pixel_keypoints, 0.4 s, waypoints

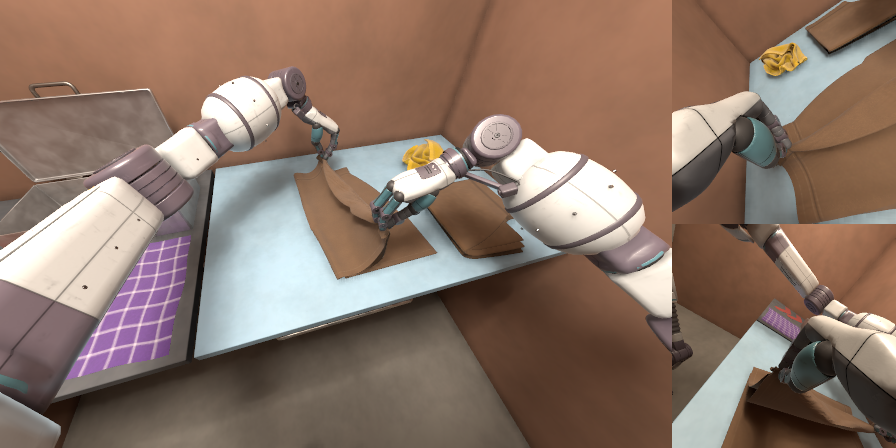R 122 -1 526, -34 67 67, -91 -6 -40, 0, tips 19 54 151, 25 71 154, 6 67 153. L -45 -252 822, -9 68 73, -90 26 -36, 0, tips 17 -59 149, 29 -65 153, 5 -70 155. Base. Head 3 49. Camera 1407, 0 -66 -75

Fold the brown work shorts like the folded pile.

R593454576565508560559508560t507531485i504476489m501490495 L496353525489401521494400521t509474487i500520490m501514493 B500500500
